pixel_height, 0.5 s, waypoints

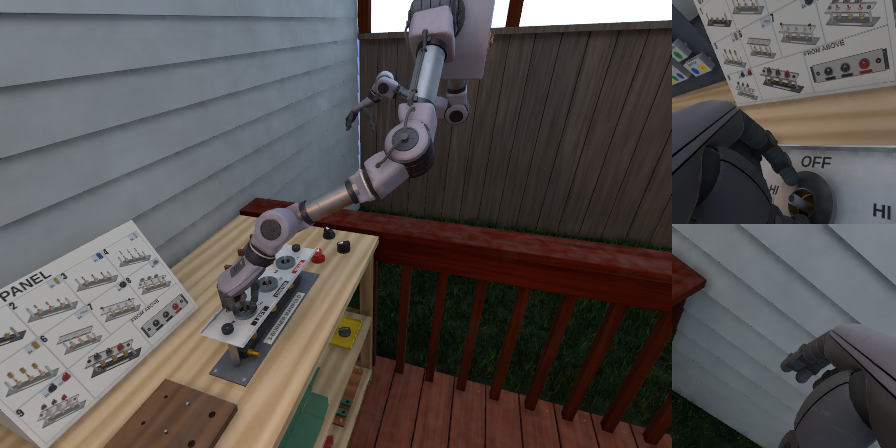R 93 401 1587, 0 100 0, -93 0 36, 96, tips 15 -12 123, 26 105 124, 5 106 125, -16 106 122, -40 102 103. L -242 551 610, 0 100 0, 94 0 33, 14, tips 15 -23 124, 22 -62 125, 5 -43 74, -11 -40 66, -27 -38 60. Base. Camera 686, -2 49 87, 100 4 0

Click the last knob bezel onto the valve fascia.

R360127285500500500500t500500500 L243305133499499500490t501493499i500500499m500500497r500500498l500500498 B500500500
